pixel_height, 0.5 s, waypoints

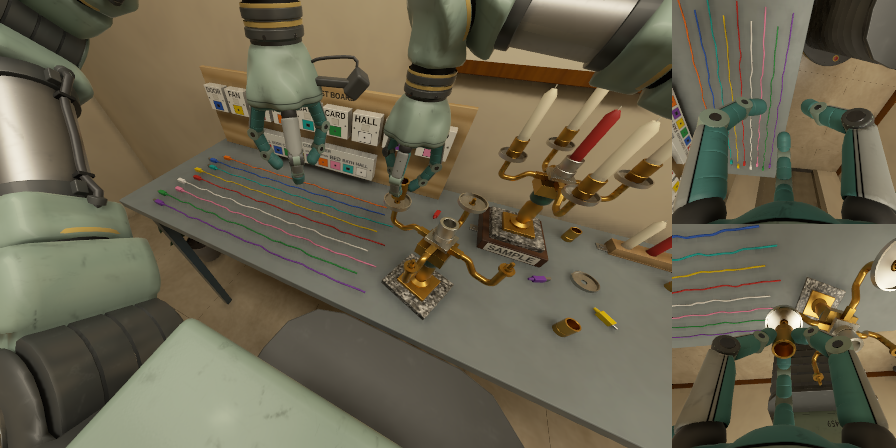R 120 251 332, 0 100 1, 48 1 -88, 20, tips 0 -18 147, 15 9 147, -16 9 146. L -62 191 303, 0 100 0, 23 0 -97, 46, tips 0 31 146, 27 -16 146, -27 -16 147. Base. Camera 499, 0 73 68, 100 0 0

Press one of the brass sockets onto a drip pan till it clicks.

R399189233501500499485t500516492i482488490m518489490 L294163308500500500501t500500500i500500500m500500500 B500500500
